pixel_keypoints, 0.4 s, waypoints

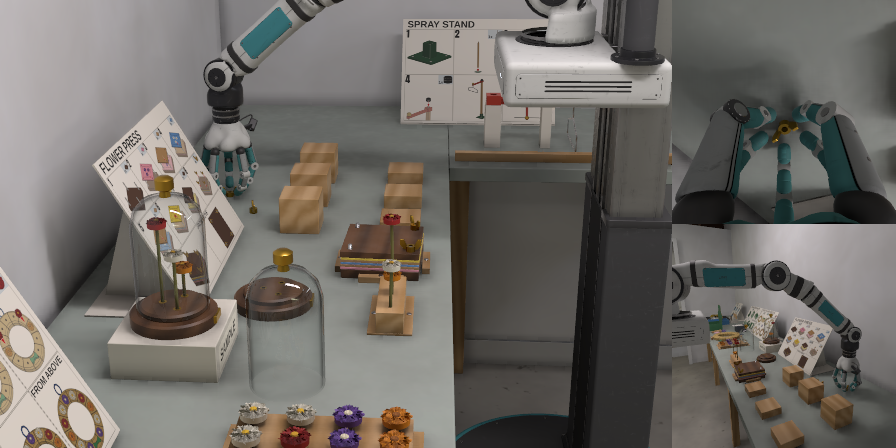R -235 -84 2234, 1 94 35, 11 35 -93, 42, tips 0 -29 146, 28 -9 147, 17 24 147, -17 23 147, -28 -9 147. Base. Camera 730, -1 -94 -35

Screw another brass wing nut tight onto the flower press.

R391370501393442500394454503i500500500m501500500r500500500l500499500 B500500500
